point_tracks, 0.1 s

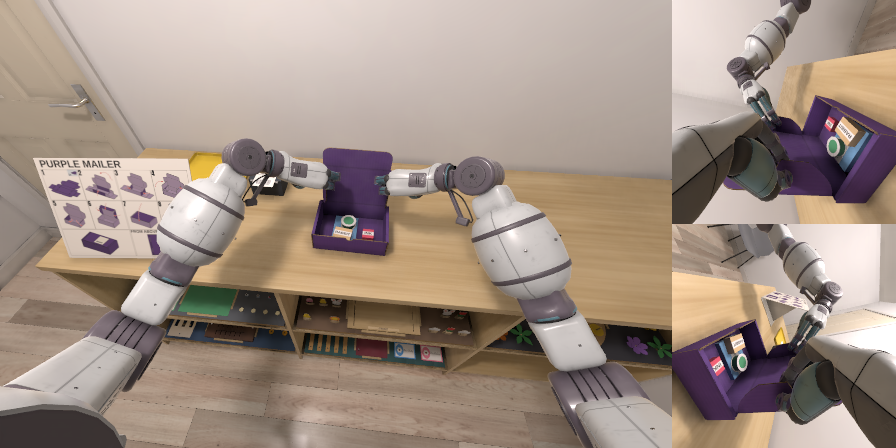R 157 -101 780, -15 -5 99, -99 -8 -15, 0, tips 22 51 151, 29 70 153, 6 69 153. L -36 -119 792, 29 -1 96, -95 -9 29, 0, tips 22 -49 151, 29 -71 153, 7 -69 152. Base. Head 6 50. Camera 710, 0 -64 -76
0: (406.4, 184.3, 0.661)
1: (392.7, 188.3, 0.781)
2: (386.1, 187.6, 0.778)
3: (0.022, 0.051, 0.151)
4: (0.029, 0.070, 0.153)
5: (0.006, 0.069, 0.153)
10: (306.7, 175.6, 0.678)
11: (319.6, 182.0, 0.795)
12: (326.1, 182.3, 0.789)
13: (0.022, -0.049, 0.151)
14: (0.029, -0.071, 0.153)
15: (0.007, -0.069, 0.152)
base: (0.000, 0.000, 0.000)
head: (0.096, 0.870)

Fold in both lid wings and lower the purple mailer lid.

0: (404.3, 203.0, 0.659)
1: (392.7, 196.1, 0.776)
2: (385.8, 195.6, 0.774)
3: (0.023, 0.062, 0.147)
4: (0.029, 0.061, 0.150)
5: (0.006, 0.068, 0.152)
10: (300.7, 194.3, 0.679)
11: (316.1, 190.3, 0.793)
12: (322.4, 191.1, 0.787)
13: (0.024, -0.061, 0.147)
14: (0.029, -0.061, 0.150)
15: (0.007, -0.068, 0.152)
